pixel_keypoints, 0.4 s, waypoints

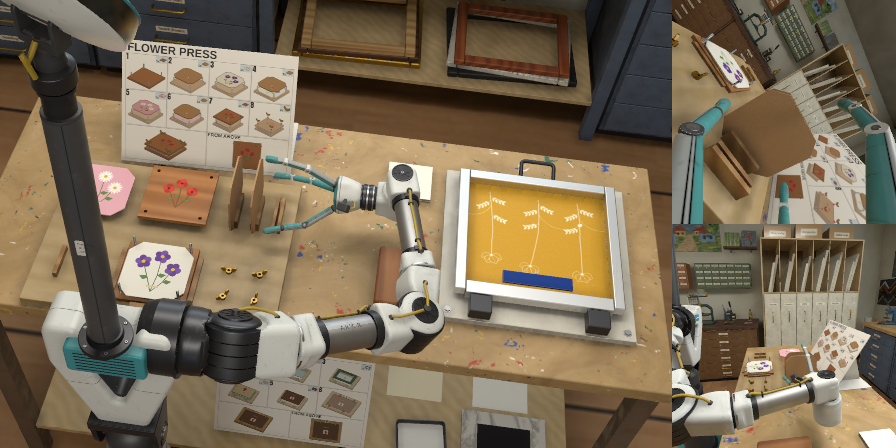R -144 -80 2053, -99 -9 7, 10 -98 15, 175, tips 0 -96 200, 83 48 199, -84 48 199. Base. Camera 1695, 6 -62 -78

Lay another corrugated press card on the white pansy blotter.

R483469518425521516438398515i500500500m501500500 B500500500
